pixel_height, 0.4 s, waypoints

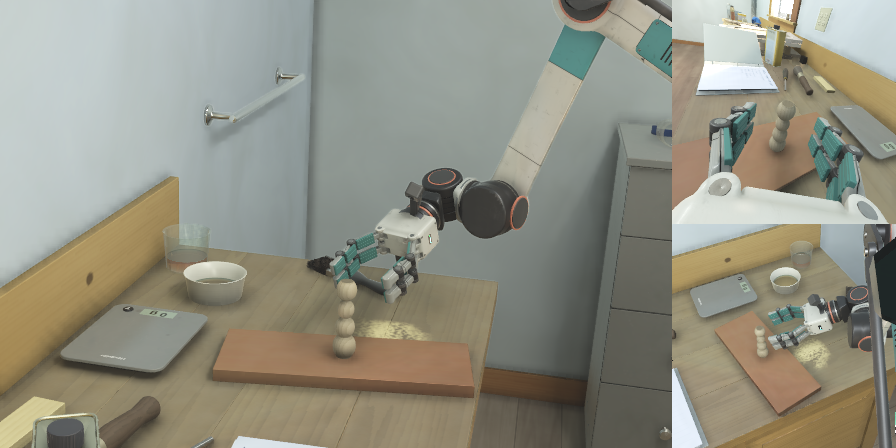R 68 551 1422, -55 34 -77, -81 2 59, 85. Camera 685, 1 31 95, 100 -4 0

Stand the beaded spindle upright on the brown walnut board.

R379241185511500492499
